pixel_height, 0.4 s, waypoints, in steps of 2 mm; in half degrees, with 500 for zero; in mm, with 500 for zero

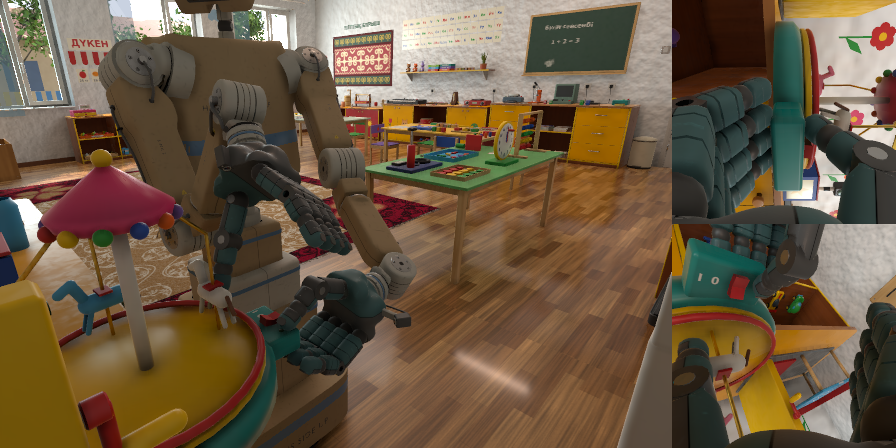R -96 235 519, 24 76 -61, 88 -44 -20, 156, tips 0 -97 180, 43 93 184, 14 93 184, -14 93 184, -43 93 184. L -71 372 522, -68 1 -73, -1 -100 -1, 30, tips 0 33 180, 43 -23 184, 14 -23 184, -14 -23 184, -43 -23 184. Camera 1107, -1 34 94, 100 2 0

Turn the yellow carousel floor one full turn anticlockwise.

R314273434498493505500t500500500i500500500m500500500r500500500l500500500 L294336368500500501485t500486497i500507497m500507497r500507497l500507497
